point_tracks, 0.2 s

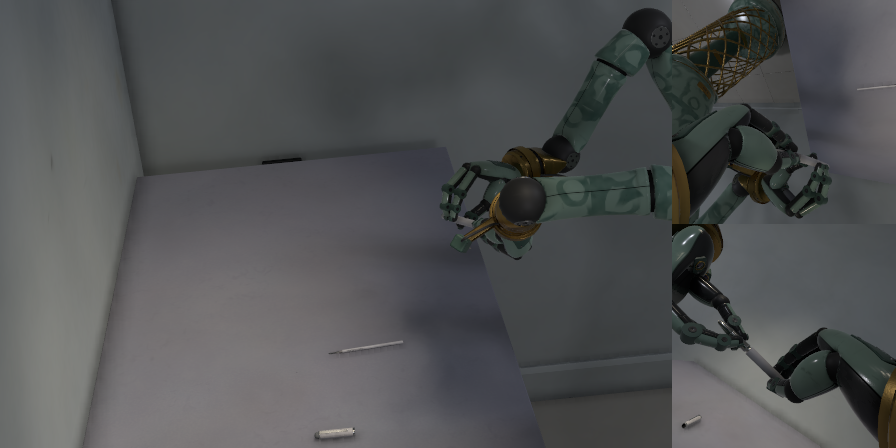R 169 -9 1558, -56 82 -13, -69 -55 -47, 5, tips 13 30 104, 17 48 105, 4 48 105. L 196 6 1499, -44 -19 87, -66 -59 -47, 0, tips 13 -33 105, 18 -43 105, 3 -47 106. Camera 1022, -8 -86 -50
0: (503.1, 146.5, 1.574)
1: (462.5, 221.3, 1.564)
2: (450.8, 211.2, 1.552)
3: (0.013, 0.030, 0.104)
4: (0.017, 0.048, 0.105)
5: (0.004, 0.048, 0.105)
10: (535.1, 246.8, 1.394)
11: (476.8, 223.3, 1.494)
12: (485.8, 232.1, 1.503)
13: (0.013, -0.033, 0.105)
14: (0.018, -0.043, 0.105)
15: (0.003, -0.047, 0.106)

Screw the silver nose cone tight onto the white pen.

0: (503.1, 146.6, 1.574)
1: (461.3, 220.4, 1.562)
2: (452.1, 212.5, 1.553)
3: (0.016, 0.042, 0.100)
4: (0.017, 0.039, 0.102)
5: (0.003, 0.044, 0.103)
10: (535.5, 245.8, 1.393)
11: (478.8, 221.4, 1.494)
12: (484.6, 233.5, 1.502)
13: (0.011, -0.040, 0.102)
14: (0.017, -0.041, 0.104)
15: (0.004, -0.042, 0.104)
